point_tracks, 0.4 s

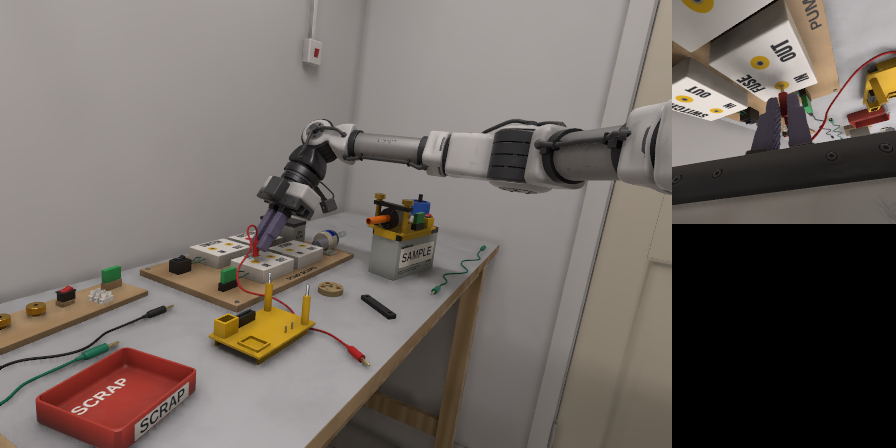R -133 33 788, -48 85 -22, 71 23 -67, 9. Base. Camera 1079, 10 -97 -23
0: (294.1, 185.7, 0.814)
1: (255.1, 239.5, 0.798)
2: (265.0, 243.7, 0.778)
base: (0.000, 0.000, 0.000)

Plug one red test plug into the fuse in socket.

0: (293.1, 195.7, 0.818)
1: (256.1, 250.3, 0.799)
2: (262.7, 253.3, 0.785)
